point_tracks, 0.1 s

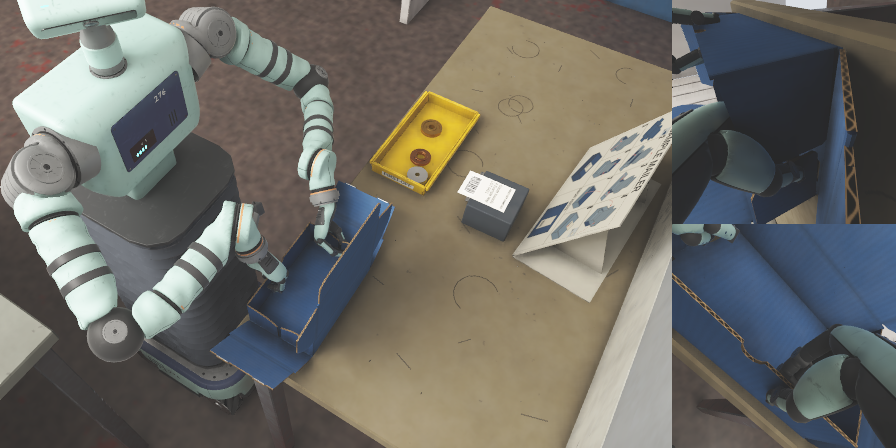R -141 121 1263, -21 43 88, 81 58 -9, 0, tips 12 35 103, 17 45 104, 4 46 104. L 19 59 1328, 66 65 37, 52 -76 40, 0, tips 13 -34 104, 17 -43 105, 2 -42 104. Base. Camera 2063, 0 -56 -83
0: (276.3, 258.3, 1.158)
1: (265.5, 276.9, 1.264)
2: (273.0, 282.4, 1.262)
3: (0.012, 0.035, 0.103)
4: (0.017, 0.045, 0.104)
5: (0.004, 0.046, 0.104)
10: (307.0, 214.3, 1.284)
11: (345.6, 245.8, 1.332)
12: (341.0, 252.6, 1.324)
13: (0.013, -0.034, 0.104)
14: (0.017, -0.043, 0.105)
15: (0.002, -0.042, 0.104)
base: (0.000, 0.000, 0.000)

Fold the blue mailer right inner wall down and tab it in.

0: (276.6, 258.3, 1.158)
1: (265.3, 276.7, 1.264)
2: (272.9, 282.3, 1.262)
3: (0.017, 0.066, 0.084)
4: (0.016, 0.025, 0.094)
5: (0.004, 0.036, 0.099)
10: (308.0, 215.2, 1.284)
11: (346.2, 246.6, 1.334)
12: (341.7, 253.4, 1.326)
13: (0.019, -0.070, 0.079)
14: (0.015, -0.016, 0.089)
15: (0.005, -0.031, 0.098)
